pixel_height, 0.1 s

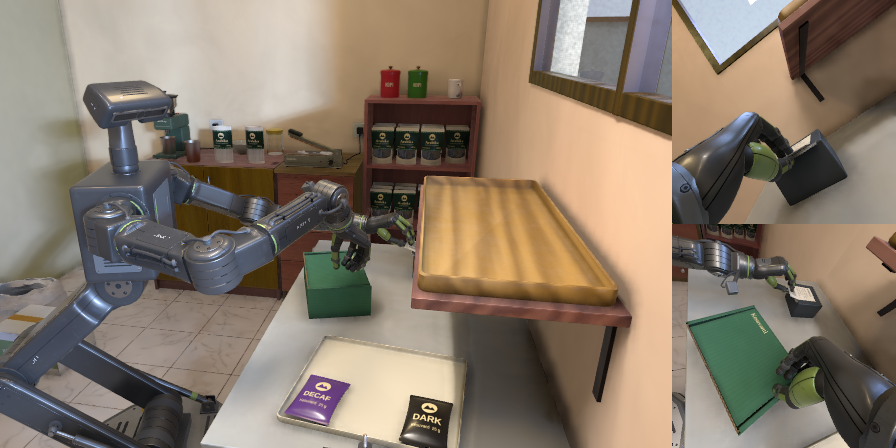R 14 501 1111, -23 97 11, 78 12 61, 12, tips 15 33 125, 21 60 125, 4 60 125, -13 61 122, -28 63 109. L 215 549 1365, 75 60 -26, -57 80 20, 0, tips 15 -40 124, 21 -52 124, 4 -53 125, -13 -51 122, -27 -50 109. Base. Camera 636, 0 34 94, 100 0 0

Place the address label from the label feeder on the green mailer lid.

R341262135500500500501i499500499m500500500r500500500l500500500 L409237103500500501500t501487495i500506498m500505498r500503498l500500500 B500500500
